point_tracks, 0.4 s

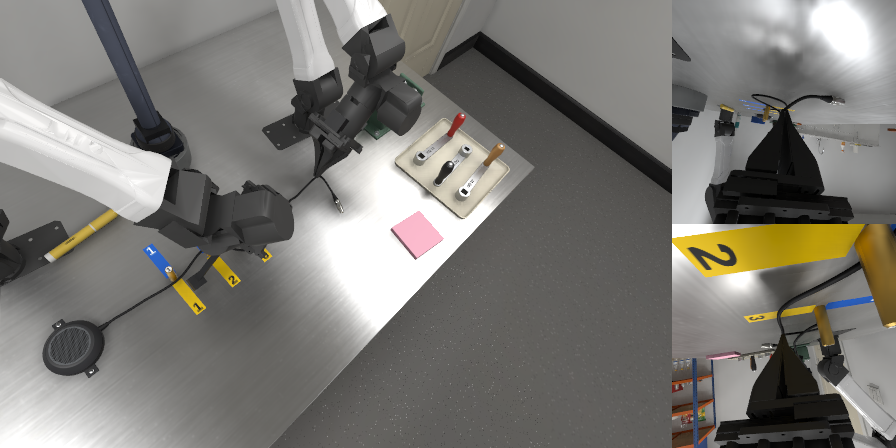R -124 15 682, 30 -16 94, -78 -60 14, 0. L -33 -99 741, -60 77 24, 75 64 -19, 2. Camera 648, 16 -46 -87
0: (226.7, 246.5, 0.569)
1: (269.1, 234.9, 0.680)
2: (260.5, 228.0, 0.683)
10: (356.0, 119.2, 0.712)
11: (322.1, 174.6, 0.739)
12: (313.8, 167.7, 0.743)

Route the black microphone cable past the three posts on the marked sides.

0: (242.7, 260.1, 0.572)
1: (274.9, 240.6, 0.687)
2: (265.0, 235.4, 0.688)
10: (353.3, 122.0, 0.720)
11: (319.7, 176.5, 0.748)
12: (312.1, 170.1, 0.752)
